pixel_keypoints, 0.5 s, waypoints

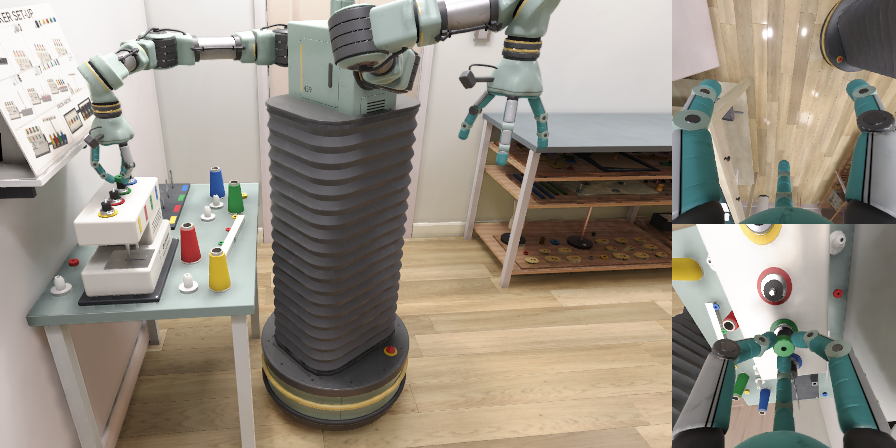R -525 -116 1154, -3 89 46, -84 -28 47, 19, tips 0 -17 147, 15 9 147, -16 9 147. L 303 -146 866, -3 89 46, -67 -36 65, 142, tips 0 82 147, 71 -41 147, -71 -41 147. Base. Camera 698, 3 -89 -46

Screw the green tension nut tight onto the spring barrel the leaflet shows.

R275355499292429503276426496t500497500i502501500m498501500 L678278500 B500500500
